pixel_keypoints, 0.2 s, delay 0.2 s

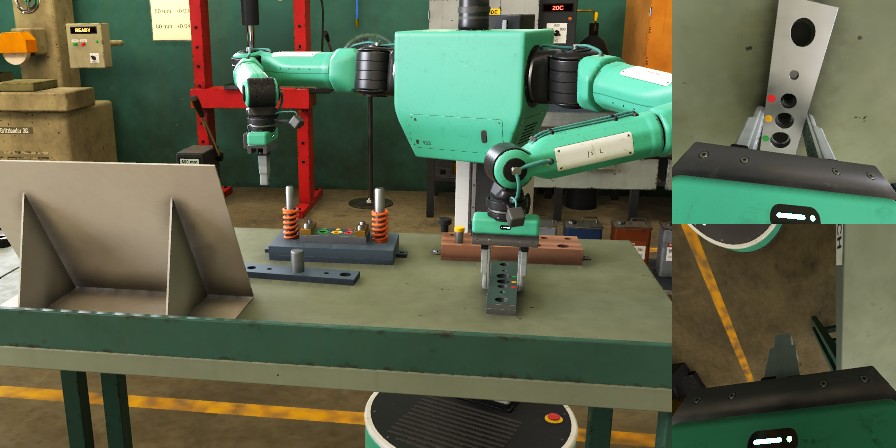R -172 -107 1822, 2 96 26, -17 26 -95, 0. L 294 102 1324, 1 96 26, -97 -5 23, 48. Base. Camera 474, -2 -96 -27

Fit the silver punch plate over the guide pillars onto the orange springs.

R426359500430432500428434500 L668479498647576497681579499 B500500500
